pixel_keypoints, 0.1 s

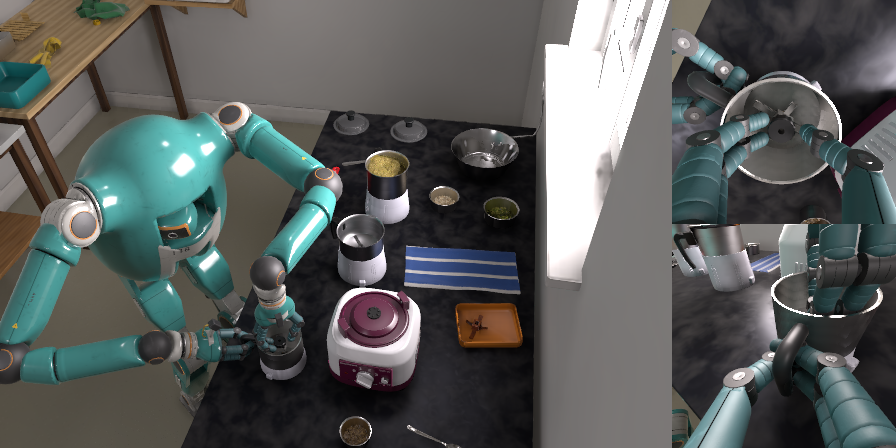R -197 283 1459, 87 4 49, 35 64 -69, 0, tips 0 8 141, 12 -6 143, -12 -6 144. L -129 271 1418, 6 72 69, 92 -30 24, 31, tips 0 25 146, 12 -23 146, -12 -24 147. Base. Camera 1244, -6 -73 -69

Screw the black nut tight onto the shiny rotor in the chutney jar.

R369678500417669500419678500t500506497i500495497m500494497 L438623501452666500436676502t500494500i500504501m500506500 B500500500
